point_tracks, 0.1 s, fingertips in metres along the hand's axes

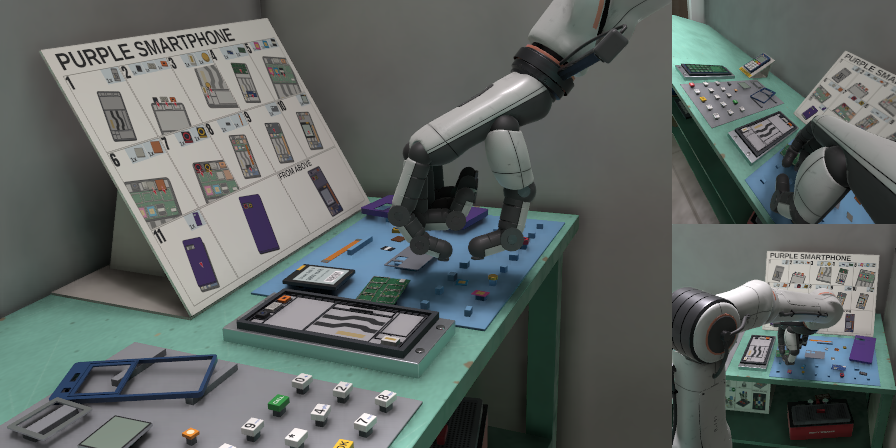R 126 37 813, 1 99 12, -100 0 7, 3, tips 24 49 154, 25 85 157, 9 62 105, -14 57 94, -30 56 85. Base. Camera 1098, -5 -95 -30
0: (460.8, 140.6, 0.799)
1: (471.1, 260.1, 0.812)
2: (447.8, 260.0, 0.814)
3 thumb: (0.024, 0.049, 0.154)
4 index: (0.025, 0.085, 0.157)
5 middle: (0.009, 0.062, 0.105)
6 ring: (-0.014, 0.057, 0.094)
7 little: (-0.030, 0.056, 0.085)
base: (0.000, 0.000, 0.000)

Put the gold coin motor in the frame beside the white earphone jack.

0: (478.4, 134.4, 0.832)
1: (489.3, 249.2, 0.846)
2: (466.5, 249.3, 0.847)
3 thumb: (0.024, 0.049, 0.155)
5 middle: (0.008, 0.061, 0.105)
7 little: (-0.030, 0.055, 0.085)
